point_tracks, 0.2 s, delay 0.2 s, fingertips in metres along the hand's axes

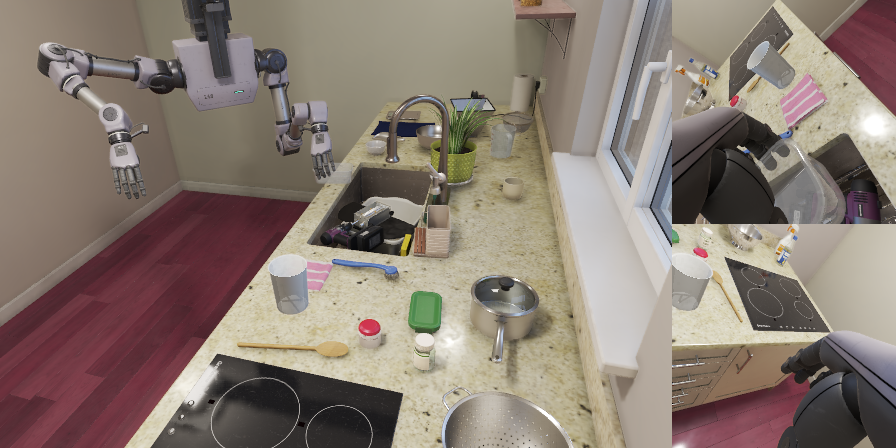R -620 -118 1424, 5 86 50, 41 44 -80, 96, tips 15 -12 123, 26 105 124, 5 106 125, -16 106 122, -40 102 103. L -49 -209 1737, 26 82 51, 13 -56 82, 77, tips 15 -1 125, 25 -96 126, 5 -90 125, -15 -92 122, -37 -89 109. Base. Camera 1836, -6 -86 -50
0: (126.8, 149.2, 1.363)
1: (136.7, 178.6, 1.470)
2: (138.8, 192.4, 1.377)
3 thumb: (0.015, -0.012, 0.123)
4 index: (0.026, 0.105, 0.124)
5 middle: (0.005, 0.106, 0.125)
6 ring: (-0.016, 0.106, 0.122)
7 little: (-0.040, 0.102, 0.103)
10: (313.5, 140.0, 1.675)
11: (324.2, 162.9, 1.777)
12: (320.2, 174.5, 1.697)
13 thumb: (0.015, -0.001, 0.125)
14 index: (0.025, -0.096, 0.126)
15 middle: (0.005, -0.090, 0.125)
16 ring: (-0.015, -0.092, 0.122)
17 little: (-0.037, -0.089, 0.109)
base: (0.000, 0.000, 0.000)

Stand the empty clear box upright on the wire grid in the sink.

0: (126.6, 149.1, 1.362)
1: (136.6, 178.6, 1.469)
2: (138.7, 192.3, 1.376)
10: (313.5, 140.0, 1.674)
11: (324.0, 163.8, 1.769)
12: (320.6, 173.6, 1.702)
13 thumb: (0.016, -0.022, 0.125)
14 index: (0.026, -0.085, 0.127)
15 middle: (0.005, -0.083, 0.125)
16 ring: (-0.016, -0.088, 0.122)
17 little: (-0.037, -0.088, 0.110)
base: (-0.054, -0.021, 0.059)
